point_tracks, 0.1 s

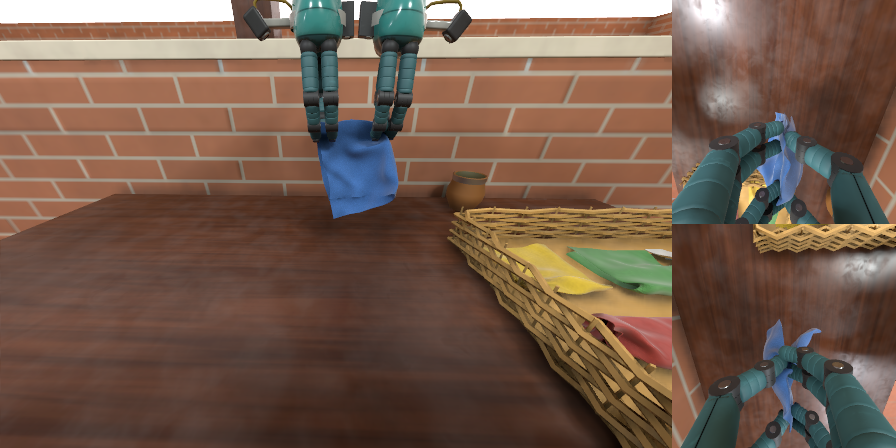R 68 -137 324, -5 87 49, 2 49 -87, 0, tips 0 -5 143, 12 3 144, -12 8 146. L -17 -135 319, 3 88 48, -2 -48 88, 0, tips 0 9 144, 12 -8 146, -12 -8 146. Base. Head 0 29. Camera 260, 0 -88 -48
0: (397.2, 18.5, 0.265)
1: (380.8, 127.1, 0.332)
2: (383.7, 128.7, 0.315)
3: (0.000, -0.005, 0.143)
4: (0.012, 0.003, 0.144)
5: (-0.012, 0.008, 0.146)
10: (316.9, 17.5, 0.261)
11: (323.1, 127.7, 0.328)
12: (322.7, 129.3, 0.310)
13: (0.000, 0.009, 0.144)
14: (0.012, -0.008, 0.146)
15: (-0.012, -0.008, 0.146)
base: (0.000, 0.000, 0.000)
head: (-0.001, 0.500)

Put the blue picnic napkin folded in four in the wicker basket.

0: (397.1, 18.5, 0.265)
1: (380.7, 127.1, 0.332)
2: (383.6, 128.7, 0.315)
3: (0.000, 0.002, 0.140)
4: (0.012, -0.002, 0.142)
5: (-0.012, 0.000, 0.143)
10: (316.7, 17.4, 0.261)
11: (323.0, 127.7, 0.328)
12: (322.6, 129.3, 0.310)
13: (0.000, -0.001, 0.139)
14: (0.012, -0.002, 0.143)
15: (-0.012, -0.001, 0.143)
base: (-0.003, -0.036, -0.005)
